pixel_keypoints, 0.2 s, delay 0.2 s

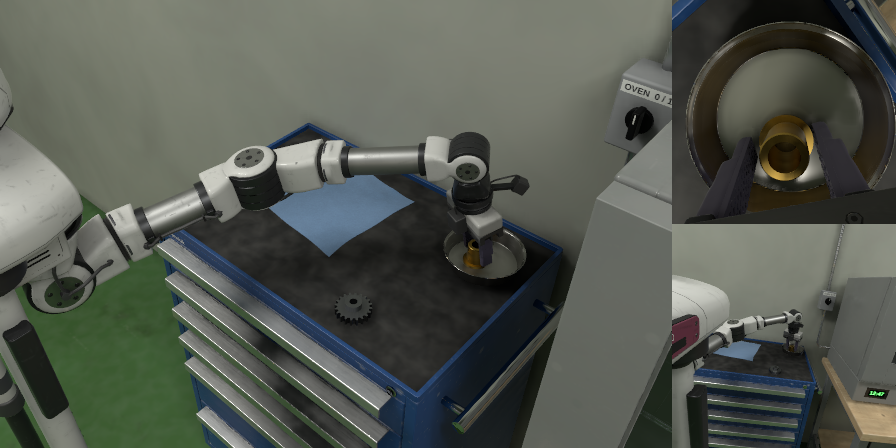R 261 47 1276, 20 69 69, 39 59 -71, 46. Camera 903, -1 -76 -65

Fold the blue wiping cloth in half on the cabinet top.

R618430482613488483633519483
